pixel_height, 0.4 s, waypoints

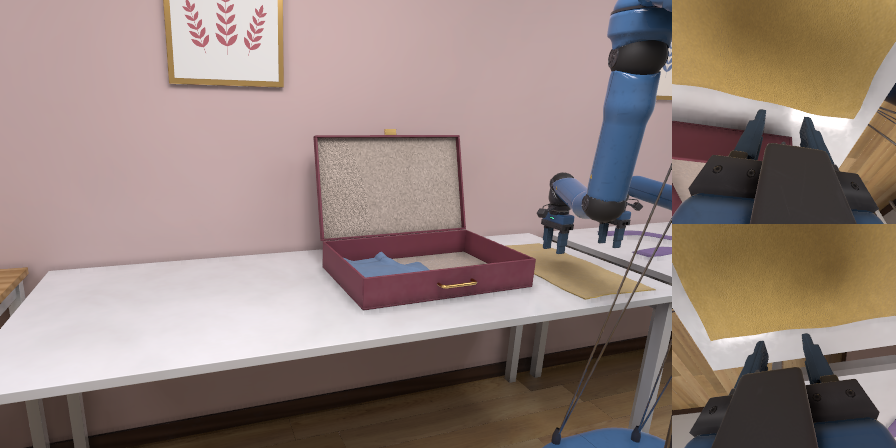R 999 450 1560, 0 100 0, -32 0 95, 50. L 760 450 1481, 0 100 0, 32 0 -95, 51. Base. Camera 566, 0 25 97, 100 -2 0

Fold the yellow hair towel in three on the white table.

R604267017 L549273018 B500500500
